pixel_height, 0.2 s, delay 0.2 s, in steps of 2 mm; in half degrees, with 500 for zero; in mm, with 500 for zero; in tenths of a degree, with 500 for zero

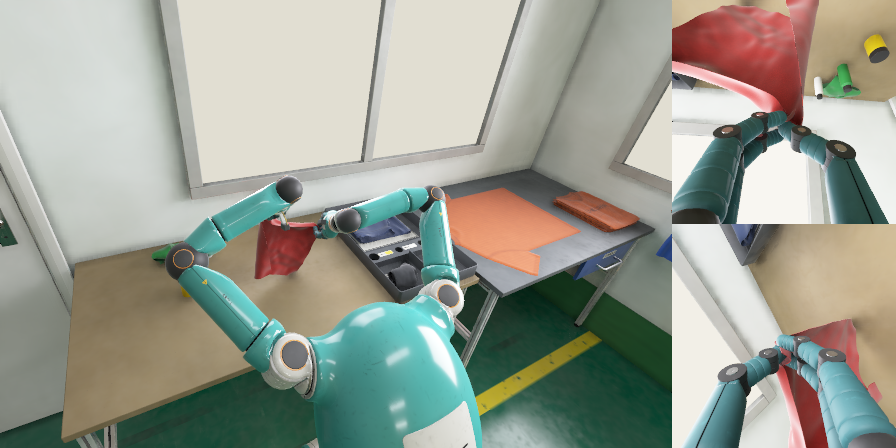R -1 703 1031, -36 61 71, -7 74 -67, 0, tips 0 -3 145, 12 0 146, -12 4 147. L -168 615 953, -35 73 59, -86 0 -51, 0, tips 0 3 141, 12 -5 144, -12 -7 145. Base. Camera 1727, 5 55 83, 100 -8 0

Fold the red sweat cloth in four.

R323219527504483482500t500524485i500483490m500479489 L267219549494502497500t500487492i500513494m500514494 B500500500
